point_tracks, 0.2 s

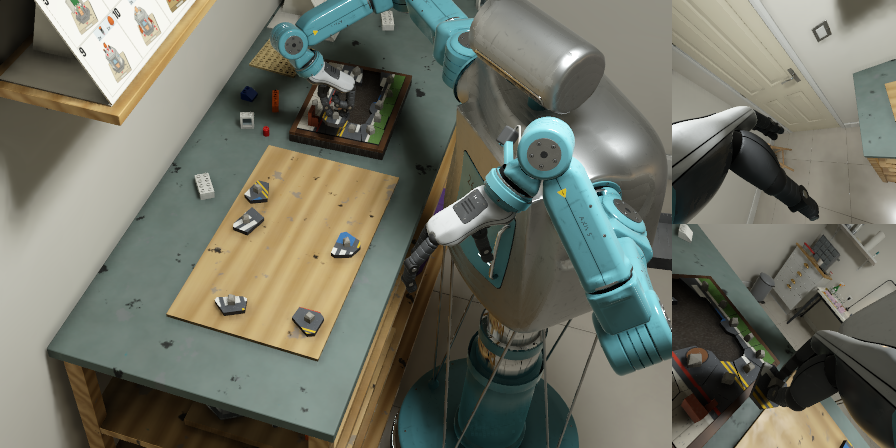R 2 -255 2178, -2 70 72, 100 6 -3, 5, tips 15 31 125, 16 59 126, 7 44 72. L 153 58 1307, -2 69 72, 93 -25 26, 96, tips 15 12 123, 21 -106 124, 4 -106 125. Base. Camera 1509, 2 -70 -72
0: (337.0, 67.1, 2.092)
1: (330.4, 110.0, 2.178)
2: (341.4, 110.6, 2.177)
3: (0.015, 0.031, 0.125)
4: (0.016, 0.059, 0.126)
5: (0.007, 0.044, 0.072)
10: (457.0, 202.8, 1.221)
11: (485.6, 254.4, 1.323)
12: (408.6, 277.0, 1.292)
13: (0.015, 0.012, 0.123)
14: (0.021, -0.106, 0.124)
15: (0.004, -0.106, 0.125)
base: (0.000, 0.000, 0.000)

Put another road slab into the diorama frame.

0: (350.8, 55.1, 2.132)
1: (344.3, 97.8, 2.219)
2: (354.0, 98.2, 2.218)
3: (0.016, 0.033, 0.124)
4: (0.016, 0.058, 0.125)
10: (457.0, 202.7, 1.221)
11: (485.6, 254.3, 1.323)
12: (408.6, 276.9, 1.292)
